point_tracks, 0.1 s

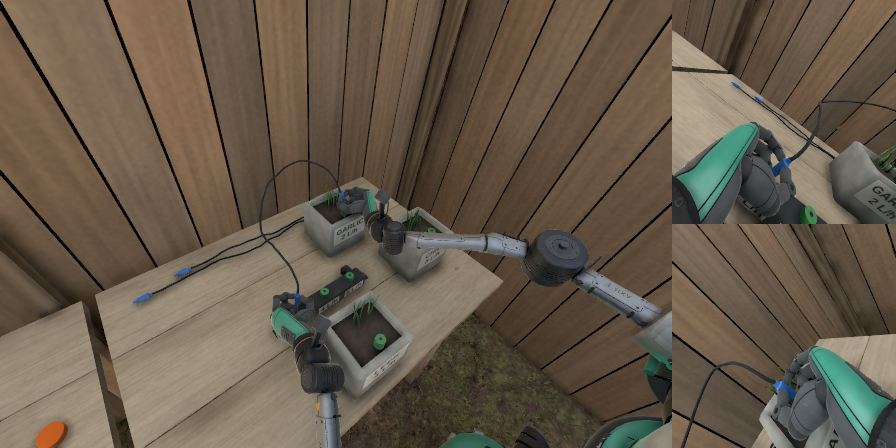R 9 -75 853, -88 -17 45, 45 -61 65, 1, tips 18 35 106, 19 57 107, 6 45 62, -10 43 56, -22 42 51. L -92 174 729, 16 -39 91, 98 18 -10, 2, tips 18 -34 106, 19 -57 107, 6 -45 62, -10 -43 56, -22 -42 50. Base. Camera 722, 5 -71 -70
0: (378.0, 202.4, 0.799)
1: (336.6, 198.6, 0.846)
2: (340.0, 194.5, 0.860)
3: (0.018, 0.035, 0.106)
4: (0.019, 0.057, 0.107)
5: (0.006, 0.045, 0.062)
6: (-0.010, 0.043, 0.056)
7: (-0.022, 0.042, 0.051)
10: (280.8, 329.3, 0.620)
11: (301.5, 295.3, 0.728)
12: (292.6, 293.4, 0.730)
13: (0.018, -0.034, 0.106)
14: (0.019, -0.057, 0.107)
15: (0.006, -0.045, 0.062)
16: (-0.010, -0.043, 0.056)
17: (-0.022, -0.042, 0.050)
base: (0.000, 0.000, 0.000)

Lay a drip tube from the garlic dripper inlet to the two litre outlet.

0: (377.6, 203.7, 0.802)
1: (336.5, 199.7, 0.850)
2: (339.7, 195.8, 0.863)
3: (0.020, 0.052, 0.098)
4: (0.024, 0.036, 0.089)
5: (0.006, 0.044, 0.063)
7: (-0.021, 0.042, 0.051)
10: (280.9, 330.3, 0.624)
11: (301.0, 296.2, 0.732)
12: (293.0, 294.4, 0.734)
13: (0.019, -0.043, 0.102)
14: (0.020, -0.047, 0.101)
15: (0.006, -0.044, 0.062)
17: (-0.021, -0.042, 0.050)
